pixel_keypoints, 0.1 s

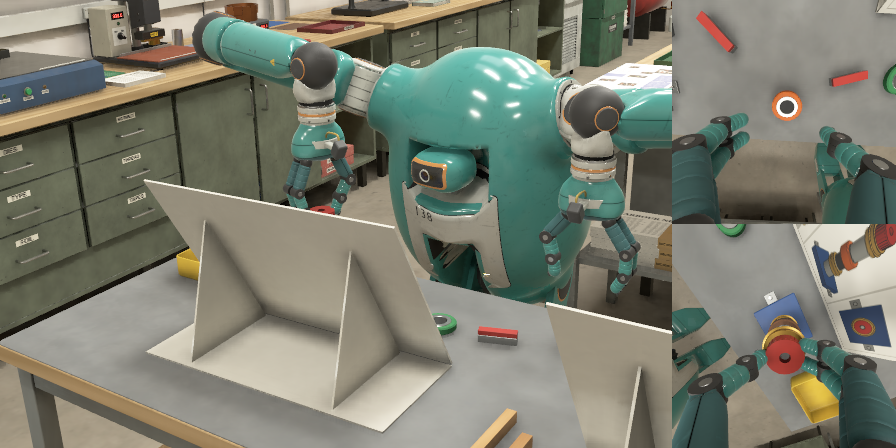R -23 -24 1421, 5 94 35, -86 22 -47, 33, tips 0 -25 145, 12 24 146, -12 25 146. L 360 71 1248, 5 93 35, -82 -17 55, 78, tips 0 48 145, 12 -47 147, -12 -47 147. Base. Camera 637, -5 -93 -35

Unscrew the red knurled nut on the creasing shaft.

R480369499491470501478481497t500525490i500481494m500480493 L753454500713561501783582499t500500500i500500500m500500500 B500500500
